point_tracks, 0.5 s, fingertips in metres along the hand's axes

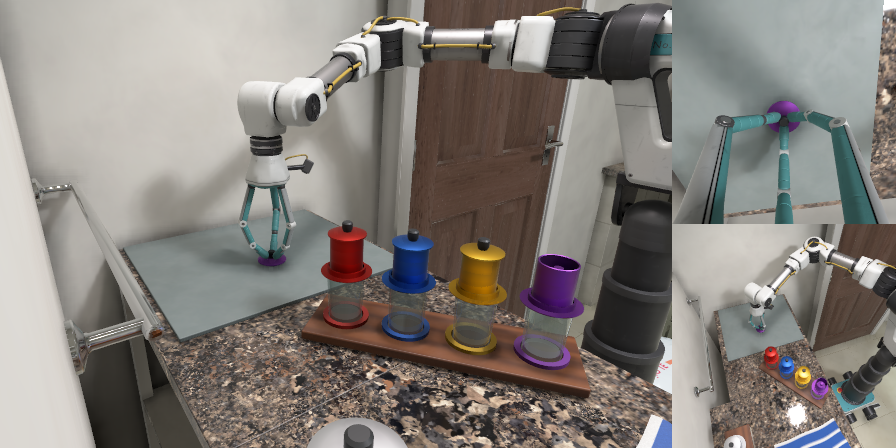R -130 57 888, -1 93 36, -10 36 -93, 11, tips 0 -12 199, 10 6 200, -10 6 199. Base. Camera 1310, 1 -94 -35
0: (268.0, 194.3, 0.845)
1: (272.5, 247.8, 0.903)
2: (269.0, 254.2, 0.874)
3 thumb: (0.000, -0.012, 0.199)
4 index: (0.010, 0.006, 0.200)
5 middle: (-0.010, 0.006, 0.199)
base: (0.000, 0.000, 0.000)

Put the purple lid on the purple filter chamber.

0: (271.6, 173.4, 0.823)
1: (275.4, 230.6, 0.875)
2: (273.1, 234.4, 0.857)
3 thumb: (0.000, -0.001, 0.195)
4 index: (-0.005, -0.003, 0.193)
5 middle: (0.004, -0.002, 0.193)
